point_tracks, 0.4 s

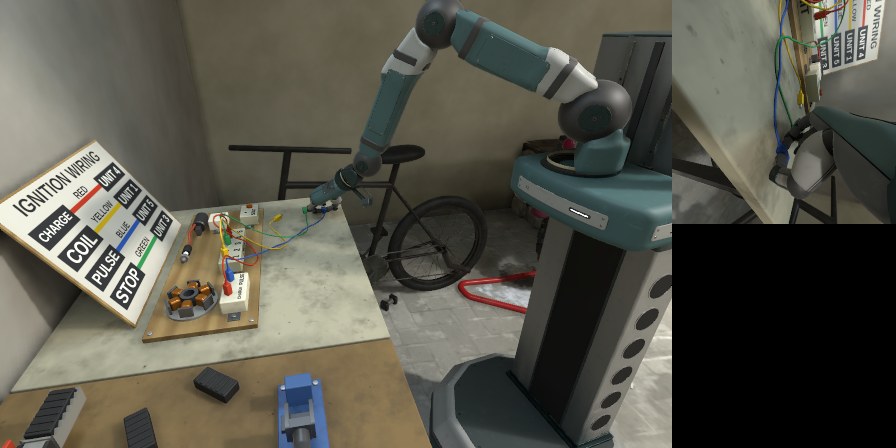R -39 -39 1152, -5 46 89, -99 11 -12, 2, tips 18 34 106, 20 58 107, 6 44 68. Base. Camera 1327, -5 -88 -47
0: (323.3, 188.8, 1.045)
1: (325.8, 209.7, 1.153)
2: (318.7, 210.4, 1.150)
3: (0.018, 0.034, 0.106)
4: (0.020, 0.058, 0.107)
5: (0.006, 0.044, 0.068)
base: (0.000, 0.000, 0.000)

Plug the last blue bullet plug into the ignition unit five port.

0: (322.9, 187.5, 1.044)
1: (325.6, 209.2, 1.151)
2: (319.1, 209.8, 1.149)
3: (0.020, 0.052, 0.096)
4: (0.021, 0.042, 0.097)
5: (0.006, 0.044, 0.064)
